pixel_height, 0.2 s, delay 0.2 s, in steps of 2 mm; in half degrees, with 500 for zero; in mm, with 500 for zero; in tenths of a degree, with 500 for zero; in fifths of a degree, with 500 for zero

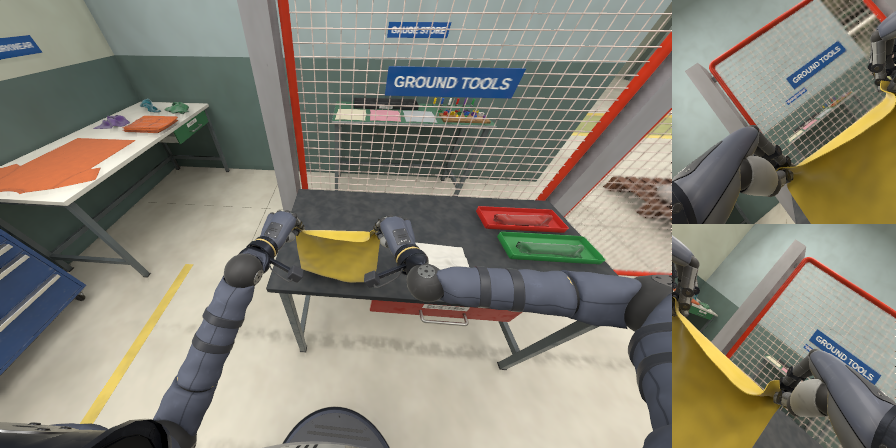R 121 464 431, -13 73 67, -15 -68 72, 0, tips 16 43 125, 21 54 127, 8 49 126, -13 47 122, -27 49 109. L -106 465 447, 22 73 64, -23 68 -70, 0, tips 14 -42 124, 22 -49 125, 4 -47 125, -12 -47 121, -28 -49 109. Base. Head 5 45. Camera 1578, 0 71 71, 100 0 0

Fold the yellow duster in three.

R383216584492500499500t503536480i498478490m497488493r500501500l500500500 L298212584492500502501t505466482i496521489m501509495l500500500
